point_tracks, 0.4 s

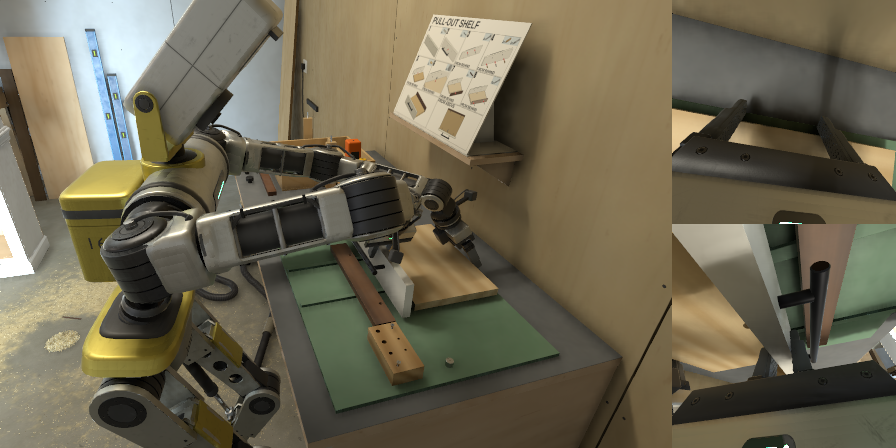R 100 66 1010, -16 53 83, -96 12 -26, 18. L 337 74 1096, 49 68 55, 29 46 -84, 100. Base. Camera 1431, 2 -88 -48
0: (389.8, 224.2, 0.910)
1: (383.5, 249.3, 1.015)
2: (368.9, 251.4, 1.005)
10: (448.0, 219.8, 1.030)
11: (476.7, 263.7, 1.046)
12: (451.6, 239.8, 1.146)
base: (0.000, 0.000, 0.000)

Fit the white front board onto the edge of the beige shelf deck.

0: (391.1, 223.7, 0.911)
1: (381.3, 249.3, 1.013)
2: (373.6, 250.4, 1.008)
10: (447.9, 219.9, 1.030)
11: (476.5, 263.8, 1.046)
12: (451.5, 239.9, 1.146)
